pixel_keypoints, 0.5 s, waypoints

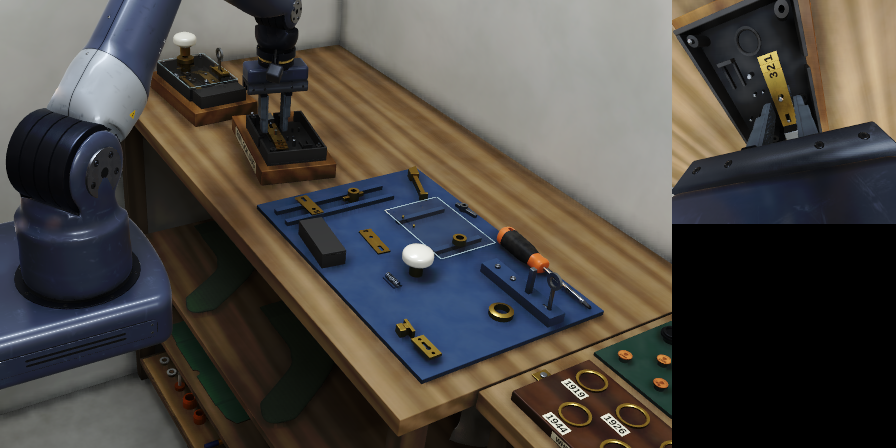R -116 -185 1594, -7 84 53, -95 12 -30, 27. Base. Camera 755, 7 -84 -53

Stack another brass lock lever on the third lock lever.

R459265458470357461442361458 B500500500
